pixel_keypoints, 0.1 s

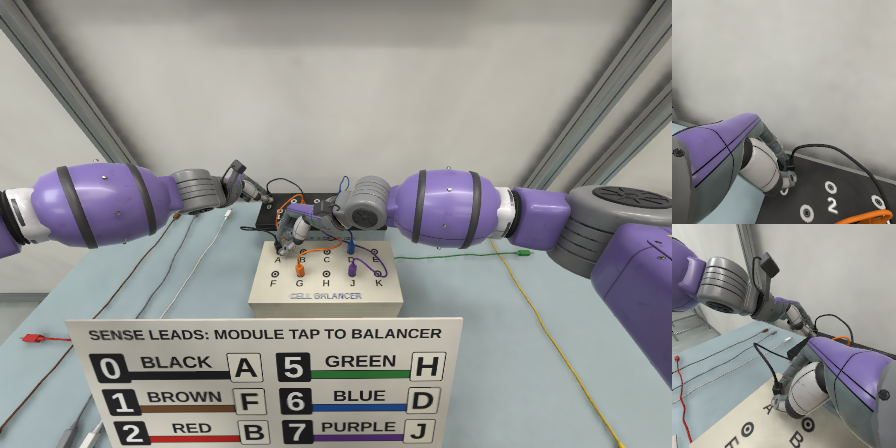R -116 47 495, -56 77 32, -50 -62 60, 4, tips 17 34 124, 17 62 126, 7 45 63, -10 43 56. L -187 -72 622, 55 31 77, 50 62 -60, 4, tips 17 -34 124, 17 -61 126, 7 -45 63, -10 -43 56. Base. Head 0 46. Camera 510, 0 -70 -72

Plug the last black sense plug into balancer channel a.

R474465501448539497443525505t500497500i500503499m500500499r500500500 L390428501433464497429454505t499505500i499496499m500501505r500501505 B500500500
